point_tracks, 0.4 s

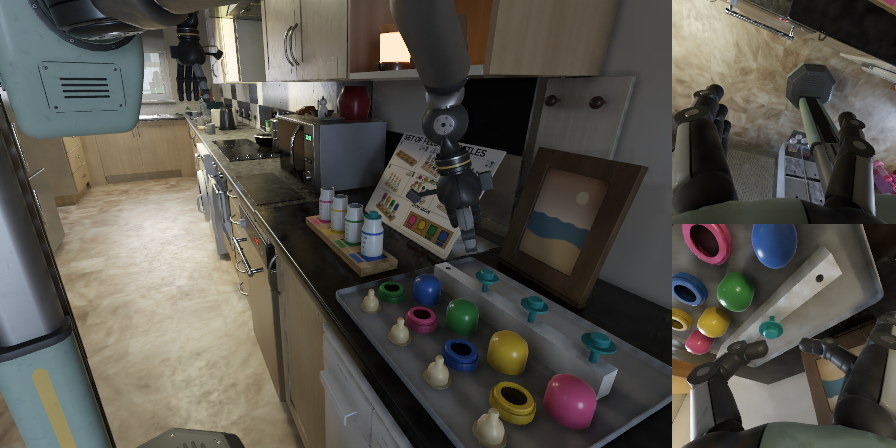R 256 39 670, 29 92 27, 27 -35 90, 32, tips 0 -26 129, 23 101 131, 0 24 131, -23 103 129. L -410 -376 1036, 0 93 38, 63 29 -72, 126, tips 0 76 145, 23 -74 147, 0 -74 147, -23 -74 147. Base. Camera 1331, 0 -93 -37
0: (456.8, 183.6, 0.638)
1: (470.5, 248.9, 0.646)
2: (468.4, 238.0, 0.693)
3: (0.000, -0.026, 0.129)
4: (0.023, 0.101, 0.131)
5: (0.000, 0.024, 0.131)
6: (-0.023, 0.103, 0.129)
10: (189.6, 50.4, 0.991)
11: (205.2, 96.3, 0.984)
12: (187.7, 94.9, 1.088)
13: (0.000, 0.076, 0.145)
14: (0.023, -0.074, 0.147)
15: (0.000, -0.074, 0.147)
16: (-0.023, -0.074, 0.147)
base: (0.000, 0.000, 0.000)

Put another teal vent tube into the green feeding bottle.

0: (477.8, 201.1, 0.617)
1: (491.5, 268.3, 0.626)
2: (487.9, 255.5, 0.673)
4: (0.023, 0.103, 0.128)
6: (-0.023, 0.102, 0.129)
10: (189.7, 50.5, 0.991)
11: (205.1, 96.4, 0.983)
12: (187.8, 95.0, 1.088)
